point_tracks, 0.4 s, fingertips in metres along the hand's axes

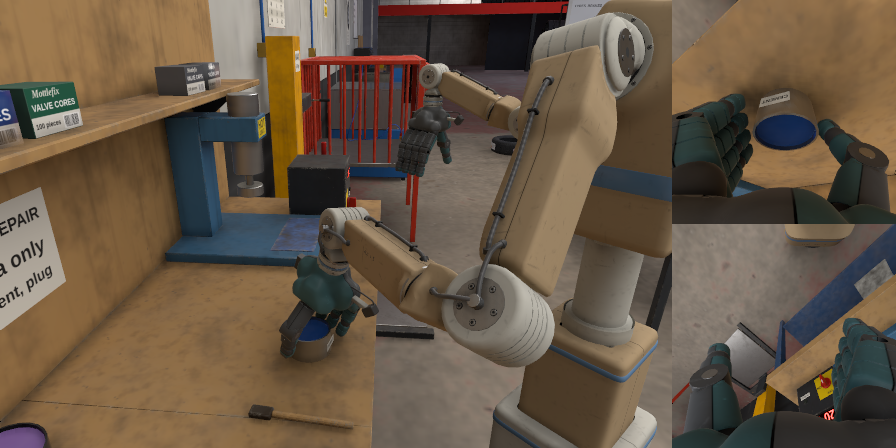R 303 -203 1466, 1 93 38, -78 25 -58, 156, tips 0 -96 181, 43 93 184, 14 93 184, -14 93 184, -43 93 184. L -55 218 927, -27 80 54, -58 32 -75, 102, tips 0 63 181, 43 -64 184, 14 -64 184, -14 -64 184, -43 -64 184. Camera 596, -1 -93 -38
0: (430.4, 123.4, 1.421)
1: (445.1, 156.2, 1.517)
2: (409.5, 165.3, 1.415)
3 thumb: (0.000, -0.096, 0.181)
4 index: (0.043, 0.093, 0.184)
5 middle: (0.014, 0.093, 0.184)
6 ring: (-0.014, 0.093, 0.184)
7 little: (-0.043, 0.093, 0.184)
10: (323.0, 286.9, 0.862)
11: (288.9, 344.2, 0.881)
12: (325.7, 314.7, 0.973)
13 thumb: (0.000, 0.063, 0.181)
14 index: (0.043, -0.064, 0.184)
15 middle: (0.014, -0.064, 0.184)
16 ring: (-0.014, -0.064, 0.184)
17 little: (-0.043, -0.064, 0.184)

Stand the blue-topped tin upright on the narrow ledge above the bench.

0: (430.3, 123.5, 1.421)
1: (445.1, 156.2, 1.517)
2: (409.5, 165.4, 1.415)
10: (323.0, 289.1, 0.863)
11: (288.4, 346.6, 0.881)
12: (326.1, 316.2, 0.976)
13 thumb: (0.000, 0.066, 0.181)
14 index: (0.043, -0.063, 0.184)
15 middle: (0.014, -0.063, 0.184)
16 ring: (-0.014, -0.063, 0.184)
17 little: (-0.043, -0.063, 0.184)
